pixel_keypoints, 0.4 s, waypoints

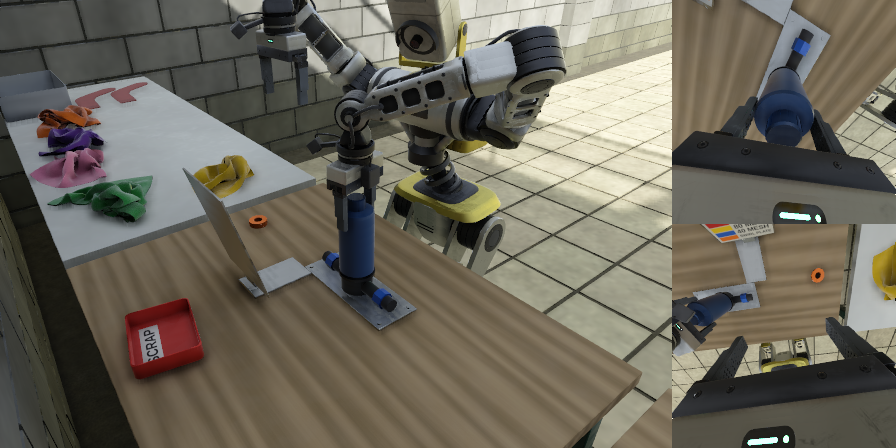R -107 -275 1016, 3 86 51, -65 -37 66, 110. L 39 -16 943, 3 86 51, 66 -40 64, 71. Base. Camera 644, -3 -86 -51

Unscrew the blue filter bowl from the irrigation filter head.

R443213499 L518402500539476496498500504 B500500500
